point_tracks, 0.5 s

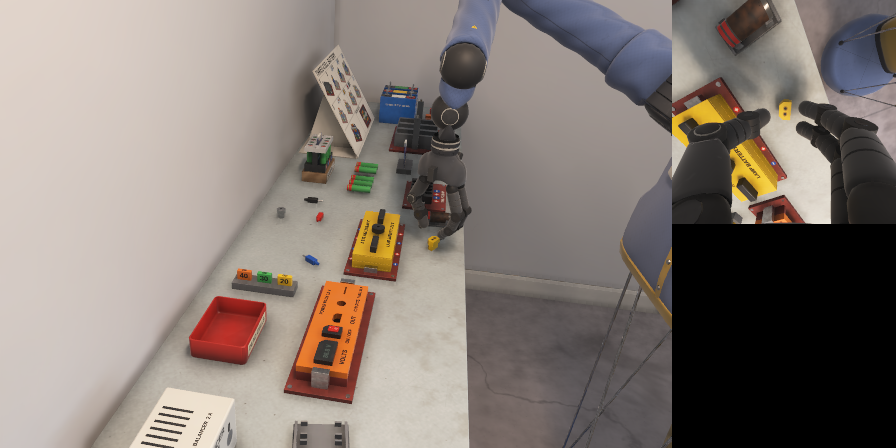R 226 1 1308, -3 88 47, 77 32 -55, 35, tips 0 -30 176, 15 28 178, -15 28 178. Base. Camera 670, 4 -88 -47
0: (440.4, 174.7, 1.251)
1: (423.7, 219.3, 1.323)
2: (444.7, 227.2, 1.292)
3: (0.000, -0.030, 0.176)
4: (0.015, 0.028, 0.178)
5: (-0.015, 0.028, 0.178)
base: (0.000, 0.000, 0.000)

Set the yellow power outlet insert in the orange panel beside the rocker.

0: (438.5, 188.4, 1.264)
1: (422.2, 231.8, 1.336)
2: (442.9, 239.9, 1.305)
3: (0.000, -0.030, 0.177)
